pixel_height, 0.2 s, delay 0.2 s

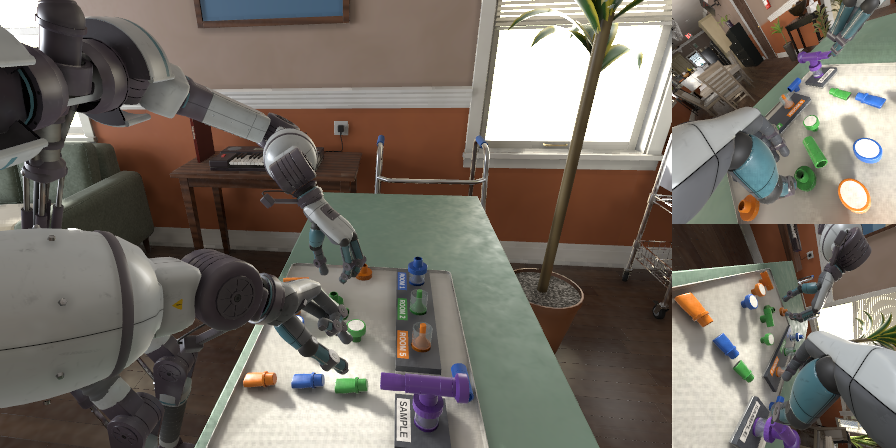R -5 444 480, 64 77 -10, 15 0 99, 24, tips 21 27 153, 22 89 155, 9 54 93. L -17 494 785, 0 100 0, -86 0 51, 35, tips 22 -30 153, 30 -86 155, 6 -86 155. Base. Camera 592, -1 43 90, 100 3 0

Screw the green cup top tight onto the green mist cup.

R340347148500500500501t500500500i500499500m500500500 L332271097501497499499t500500500i500499500m500500500 B500500500
